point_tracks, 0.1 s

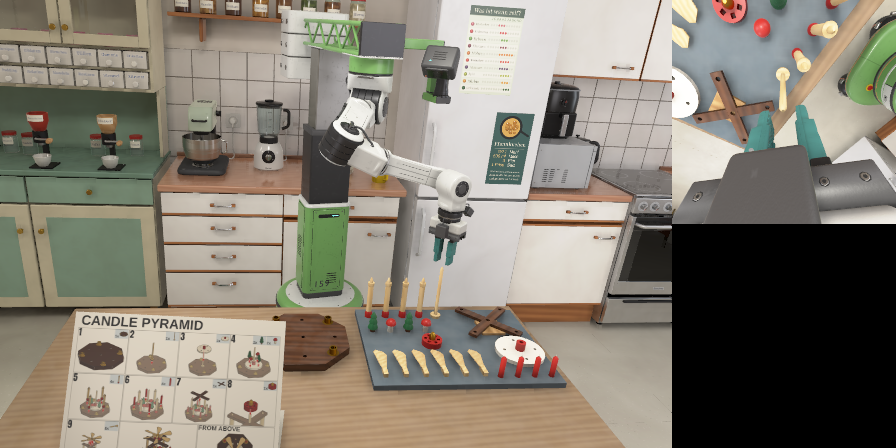R 315 101 1519, -6 93 36, -77 -27 58, 28. Base. Camera 834, 6 -93 -36
0: (448.1, 219.2, 1.476)
1: (449.6, 259.9, 1.506)
2: (435.2, 254.9, 1.533)
base: (0.000, 0.000, 0.000)

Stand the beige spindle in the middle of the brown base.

0: (447.7, 221.7, 1.479)
1: (449.3, 262.3, 1.508)
2: (434.9, 257.2, 1.536)
